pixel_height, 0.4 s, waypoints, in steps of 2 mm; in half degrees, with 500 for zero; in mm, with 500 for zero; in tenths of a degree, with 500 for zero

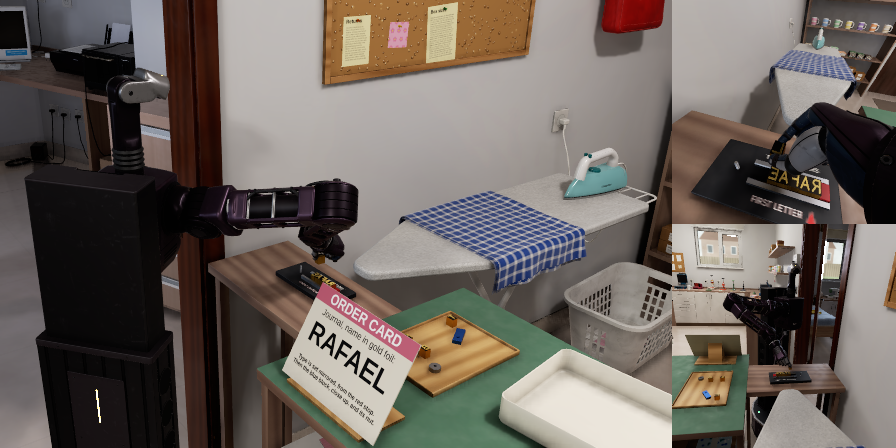R -12 864 1765, -32 82 47, 83 0 56, 8, tips 13 24 105, 13 53 106, 6 38 53, -9 35 47, -18 35 43. Base. Camera 1805, 1 40 92, 100 -3 0

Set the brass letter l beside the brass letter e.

R311260460500492500492t501514496i502486496m500500500r500500500l500500500 B500500500
